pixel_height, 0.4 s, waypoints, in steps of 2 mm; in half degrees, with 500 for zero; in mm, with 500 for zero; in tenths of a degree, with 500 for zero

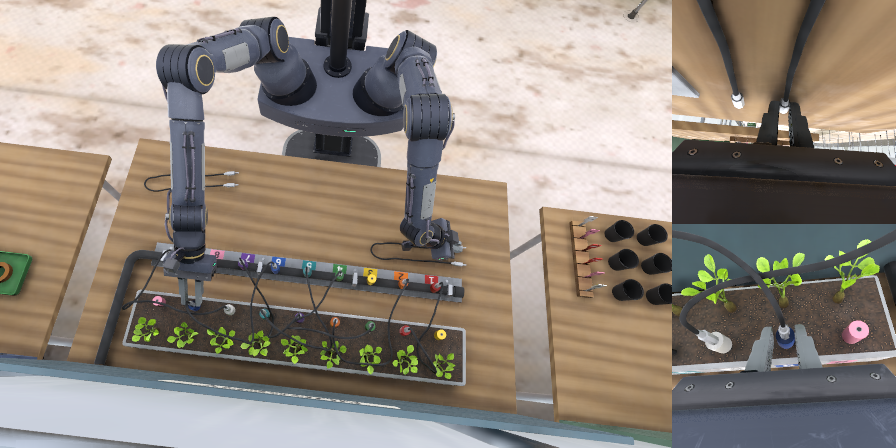R -309 1018 174, -8 69 -72, -99 0 11, 24. L 416 1139 358, 71 70 2, -3 0 100, 11. Base. Camera 1957, 4 94 35, 100 -5 0

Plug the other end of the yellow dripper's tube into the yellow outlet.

R191287480 L459242426498499502489 B500500500
